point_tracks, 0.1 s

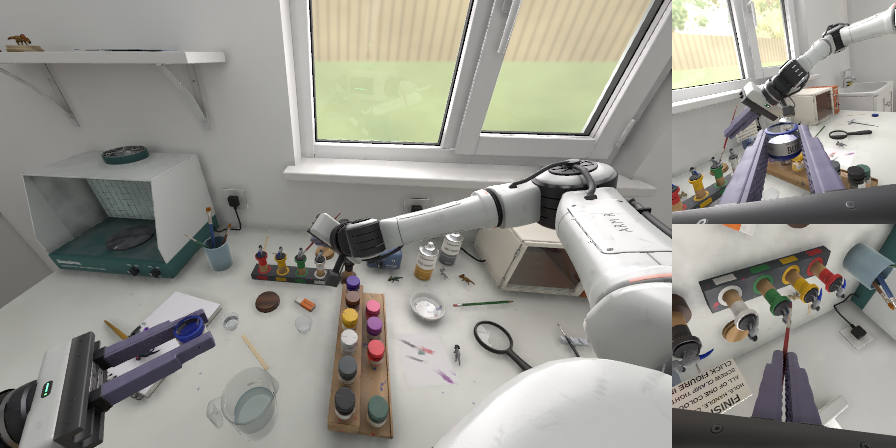R -50 42 671, -40 6 92, -76 -58 -29, 5. L -197 155 362, 82 -32 48, 57 46 -68, 36. Base. Head -35 34. Camera 582, 0 -83 -56
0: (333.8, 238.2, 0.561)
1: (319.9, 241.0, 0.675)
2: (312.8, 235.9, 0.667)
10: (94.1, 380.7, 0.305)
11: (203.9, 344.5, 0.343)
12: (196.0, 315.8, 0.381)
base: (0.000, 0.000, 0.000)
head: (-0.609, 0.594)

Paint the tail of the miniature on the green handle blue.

0: (333.3, 232.9, 0.565)
1: (319.0, 236.4, 0.677)
2: (313.2, 232.2, 0.672)
10: (93.4, 380.5, 0.304)
11: (200.8, 334.5, 0.355)
12: (198.0, 324.1, 0.368)
